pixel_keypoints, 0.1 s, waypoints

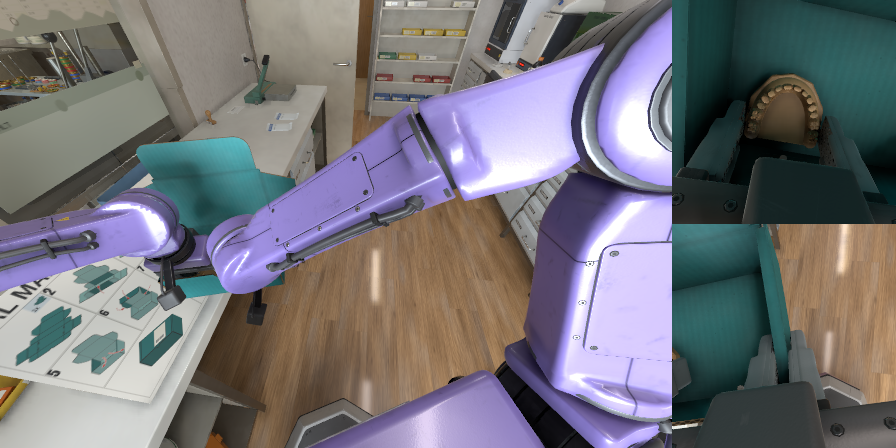R -122 68 481, -8 16 98, 99 -10 10, 13. L -271 106 485, -3 52 85, 99 -11 11, 65. Base. Camera 598, 0 -69 -73

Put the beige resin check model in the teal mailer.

R430546500437548501446546499 L342539505392570504353578504
